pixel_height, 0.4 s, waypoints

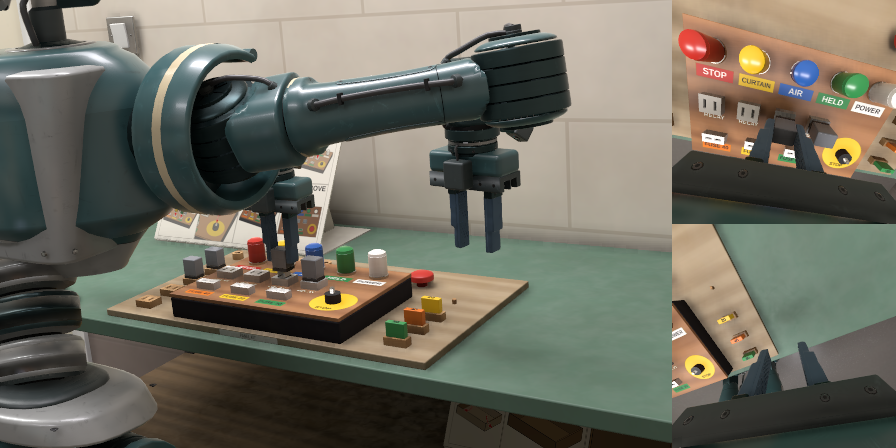R 154 367 1236, -1 100 0, 73 0 -69, 39. L -122 430 1465, 0 100 0, 84 0 -55, 27. Base. Camera 530, -2 26 97, 100 9 0

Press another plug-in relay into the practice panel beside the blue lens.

L282259089500500500493 B500500500
